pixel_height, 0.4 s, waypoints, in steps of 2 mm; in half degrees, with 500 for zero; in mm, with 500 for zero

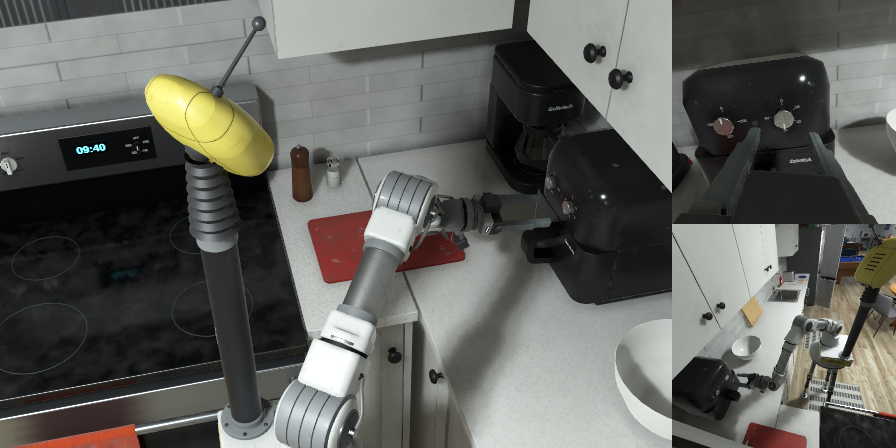R 378 1062 1344, 97 14 21, 17 21 -96, 54. Camera 2207, -2 63 78, 100 4 0

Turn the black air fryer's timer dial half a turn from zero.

R515211576493501533500
